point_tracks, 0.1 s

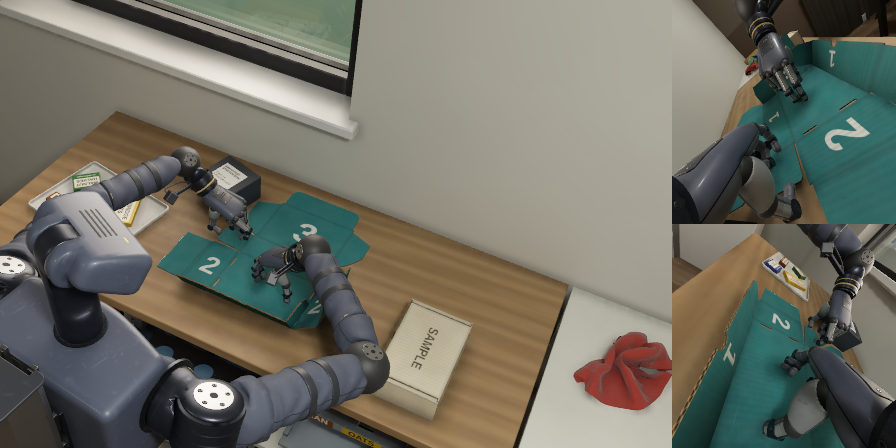R -147 146 1785, -7 70 71, -72 -53 45, 74, tips 15 1 124, 24 92 125, 6 88 124, -10 41 60, -21 40 54. L -258 33 1894, 4 75 66, -92 -24 32, 31, tips 17 -15 108, 16 -77 108, 6 -43 74, -10 -40 66, -21 -39 59. Base. Camera 2160, 8 -71 -70
0: (272.6, 250.9, 1.700)
1: (285.7, 297.5, 1.764)
2: (258.1, 274.5, 1.806)
3: (0.015, 0.001, 0.124)
4: (0.024, 0.092, 0.125)
5: (0.006, 0.088, 0.124)
6: (-0.010, 0.041, 0.060)
7: (-0.021, 0.040, 0.054)
10: (223.8, 199.0, 1.815)
11: (221.5, 233.8, 1.903)
12: (239.4, 238.8, 1.886)
13: (0.017, -0.015, 0.108)
14: (0.016, -0.077, 0.108)
15: (0.006, -0.043, 0.074)
16: (-0.010, -0.040, 0.066)
17: (-0.021, -0.039, 0.059)
base: (0.000, 0.000, 0.000)

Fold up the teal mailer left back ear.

0: (273.6, 257.6, 1.713)
1: (286.4, 303.8, 1.776)
2: (259.7, 282.1, 1.818)
3: (0.015, 0.005, 0.125)
4: (0.024, 0.090, 0.126)
5: (0.006, 0.091, 0.125)
6: (-0.010, 0.041, 0.061)
7: (-0.021, 0.040, 0.056)
10: (229.9, 193.8, 1.796)
11: (230.4, 230.2, 1.881)
12: (242.6, 233.6, 1.870)
13: (0.016, -0.020, 0.105)
15: (0.006, -0.043, 0.075)
17: (-0.021, -0.039, 0.060)
base: (0.000, 0.000, 0.001)
